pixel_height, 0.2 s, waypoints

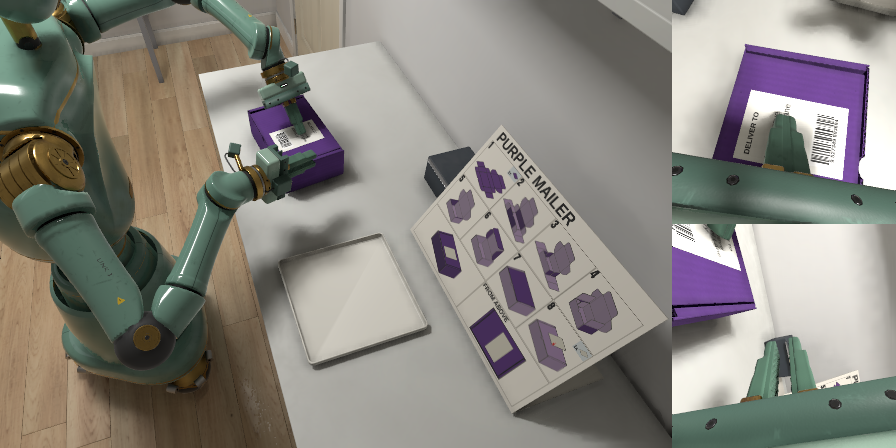R -56 686 713, 76 16 63, 15 -99 6, 12. L -84 733 867, 38 78 -50, -88 14 -45, 0. Base. Camera 828, 0 79 62, 100 0 0

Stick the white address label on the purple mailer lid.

R322162167500500499540 L298127100500500500500 B500500500
